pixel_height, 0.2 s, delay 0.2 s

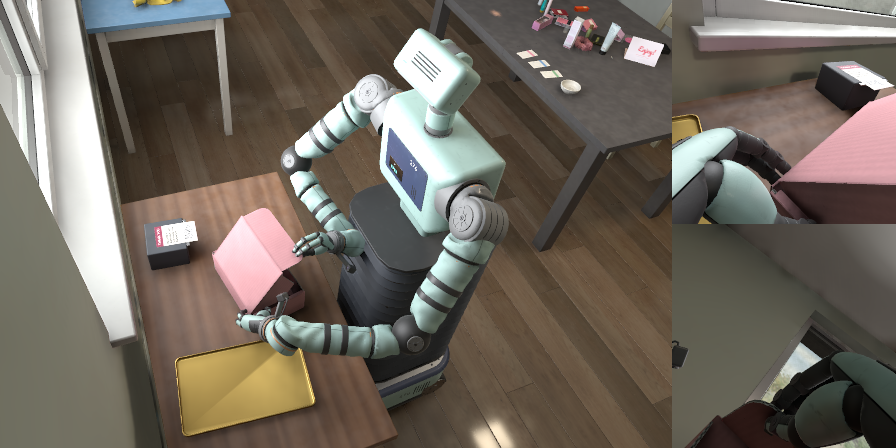R -7 1105 850, -82 9 -56, -8 -100 -5, 0, tips 12 38 104, 18 47 105, 4 48 105. L -106 1218 745, 7 63 78, 97 -23 10, 42, tips 13 -14 105, 17 -70 105, 3 -68 105. Base. Camera 1302, 6 75 65, 100 -8 0

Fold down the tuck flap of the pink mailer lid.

R292261173500500500500t504528483i498480491m500489495 L256311082500501500483t500492499i500505500m500502500 B500500500
